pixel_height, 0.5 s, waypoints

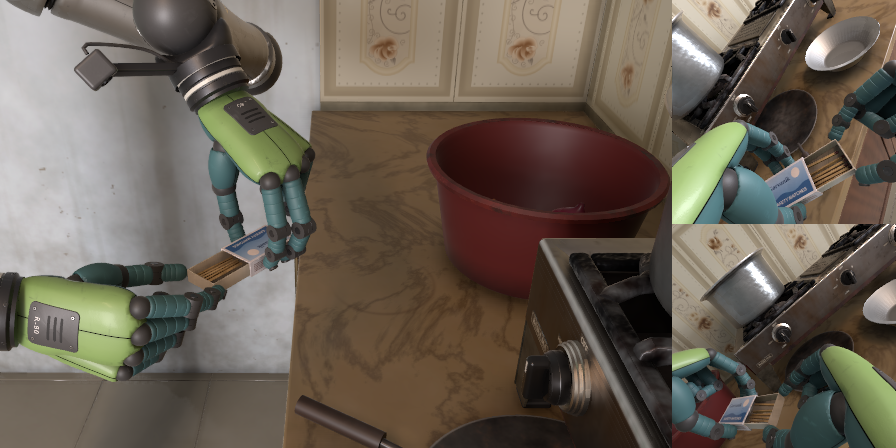R -122 338 478, 61 26 74, 77 0 -64, 21, tips 15 21 125, 15 71 126, 6 44 69, -10 41 61, -22 40 55. L -70 333 537, 1 100 -3, -78 2 63, 35, tips 16 -19 124, 24 -69 126, 6 -70 125, -10 -43 56, -22 -42 51. Camera 547, 0 50 87, 100 0 0

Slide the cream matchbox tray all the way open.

R141303217500500500523t500483500i500517499m500500505r500500503l501499504 L321263172500470500485t501491498i499505499m500503499r500501501l500500500
